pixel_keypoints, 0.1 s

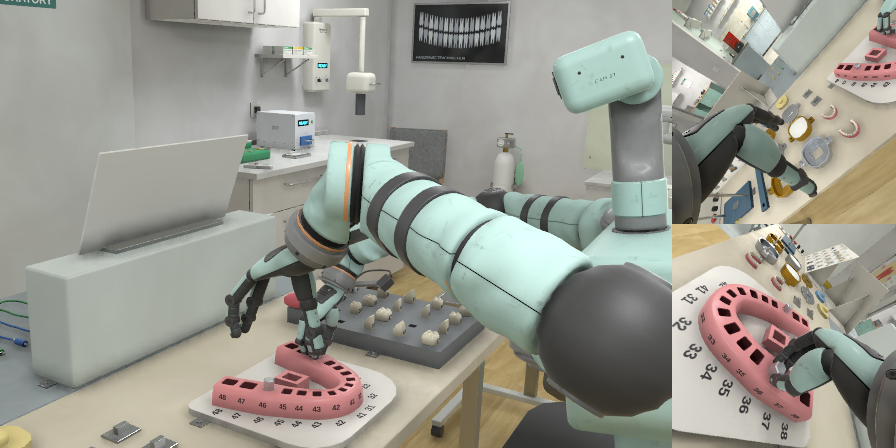R -31 223 1241, -3 97 22, -75 12 -65, 9, tips 12 29 103, 20 51 105, 5 50 104. L -61 119 752, -3 97 23, 86 14 -50, 81, tips 13 10 103, 18 -89 104, 3 -90 105. Base. Camera 556, 2 -97 -23

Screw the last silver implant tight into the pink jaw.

R484590499488687492477688503t506535480i497482491m499483490 L443501500482680500405650500 B500500500
